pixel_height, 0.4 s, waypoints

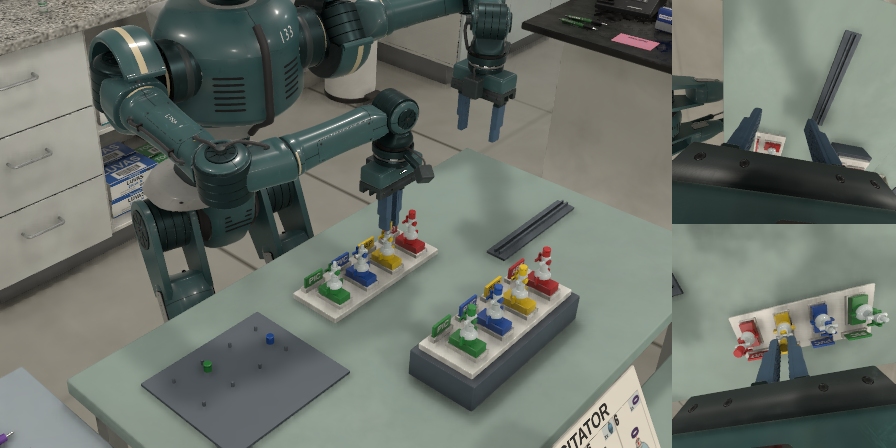R 104 840 1293, 0 100 -1, -68 -1 -73, 12. L 278 759 1488, 0 100 -1, 73 0 -68, 60. Base. Camera 946, 1 55 84, 100 -1 0

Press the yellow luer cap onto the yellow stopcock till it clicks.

R387227091500500500495 L477128187501500500500 B499500500
